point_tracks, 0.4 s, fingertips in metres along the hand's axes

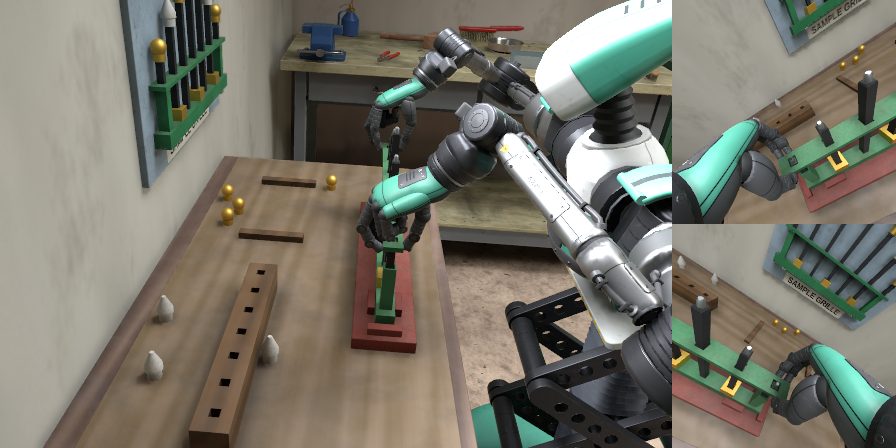R 109 -163 1197, -7 93 36, -100 -9 3, 26, tips 15 26 124, 24 66 126, 6 66 125, -10 43 56, -22 41 51. L 82 25 853, -5 81 59, 100 8 -3, 26, tips 15 -25 124, 24 -66 126, 6 -66 125, -10 -43 56, -22 -41 51. Base. Camera 615, 5 -88 -48
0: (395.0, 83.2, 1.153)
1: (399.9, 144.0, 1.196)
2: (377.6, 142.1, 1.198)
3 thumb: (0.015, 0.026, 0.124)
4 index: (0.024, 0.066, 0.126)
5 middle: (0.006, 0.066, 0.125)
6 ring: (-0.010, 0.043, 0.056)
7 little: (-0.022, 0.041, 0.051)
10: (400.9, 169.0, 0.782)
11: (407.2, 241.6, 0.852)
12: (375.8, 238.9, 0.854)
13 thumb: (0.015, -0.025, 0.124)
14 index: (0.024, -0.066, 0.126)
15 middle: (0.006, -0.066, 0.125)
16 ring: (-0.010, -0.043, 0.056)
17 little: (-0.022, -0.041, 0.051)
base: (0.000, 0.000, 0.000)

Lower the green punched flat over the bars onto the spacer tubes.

0: (393.7, 99.4, 1.169)
1: (395.1, 158.4, 1.212)
2: (380.3, 157.2, 1.213)
3 thumb: (0.015, 0.038, 0.121)
4 index: (0.024, 0.060, 0.124)
5 middle: (0.006, 0.059, 0.123)
7 little: (-0.021, 0.041, 0.051)
10: (398.8, 191.4, 0.798)
11: (399.7, 260.6, 0.868)
12: (379.0, 258.7, 0.869)
13 thumb: (0.016, -0.037, 0.121)
14 index: (0.023, -0.056, 0.124)
15 middle: (0.006, -0.060, 0.123)
17 little: (-0.021, -0.041, 0.051)
